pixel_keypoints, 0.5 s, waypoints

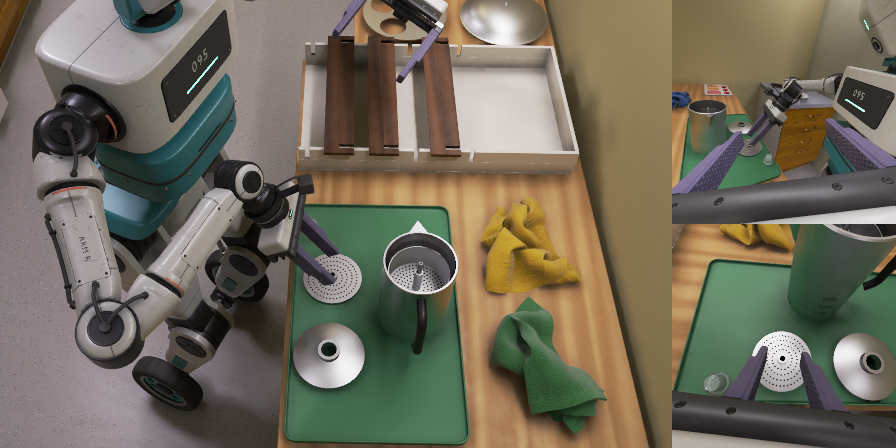R -14 73 1293, 54 55 64, -12 80 -58, 51. L 62 -306 1282, -54 77 -34, -82 -57 -1, 128. Camera 1146, 0 -59 -81

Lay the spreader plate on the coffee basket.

R459519517498553511495588521 L567176500
